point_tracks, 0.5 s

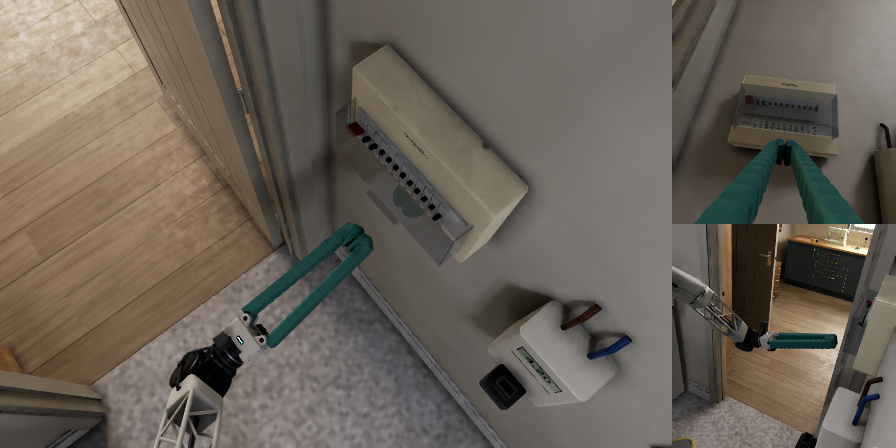R 37 31 1056, 73 -67 -12, 62 73 -27, 0. Camera 2183, -1 -34 -94
0: (308.1, 281.7, 1.070)
1: (351.5, 235.6, 1.059)
2: (358.3, 243.5, 1.053)

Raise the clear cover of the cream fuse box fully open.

0: (326.0, 264.7, 1.073)
1: (368.7, 218.4, 1.051)
2: (375.6, 226.4, 1.046)
